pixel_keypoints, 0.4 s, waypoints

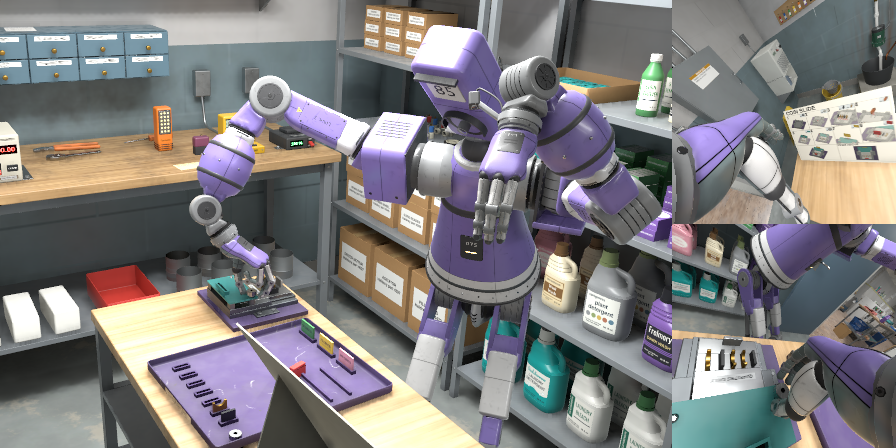R -195 154 1744, -4 94 35, 99 9 -13, 30, tips 15 25 124, 23 70 126, 6 69 125, -10 41 66. L 233 -5 1126, -4 94 35, 39 -31 87, 96, tips 15 12 123, 21 -106 124, 4 -106 125, -13 -107 122. Base. Camera 834, 4 -94 -35

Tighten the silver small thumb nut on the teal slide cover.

R416526500409599492423593508t500503500i500491500m500493500r500500499 L662378500660477500644512500 B500500500
